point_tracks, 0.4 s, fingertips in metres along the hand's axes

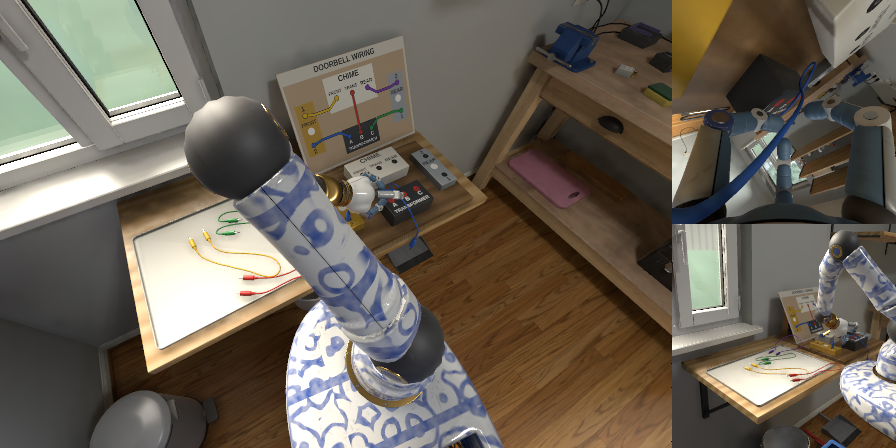R 135 -70 770, 77 -1 63, 33 -85 -41, 34, tips 0 -9 130, 28 16 136, -28 16 136. Base. Camera 1540, 0 -55 -84
0: (352.9, 193.6, 0.694)
1: (382.8, 205.2, 0.781)
2: (391.0, 186.8, 0.759)
3 thumb: (0.000, -0.009, 0.130)
4 index: (0.028, 0.016, 0.136)
5 middle: (-0.028, 0.016, 0.136)
base: (0.000, 0.000, 0.000)

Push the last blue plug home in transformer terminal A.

0: (368.8, 174.9, 0.666)
1: (381.7, 201.7, 0.766)
2: (393.3, 188.8, 0.761)
3 thumb: (0.000, -0.016, 0.131)
4 index: (0.018, 0.010, 0.130)
5 middle: (-0.018, 0.011, 0.131)
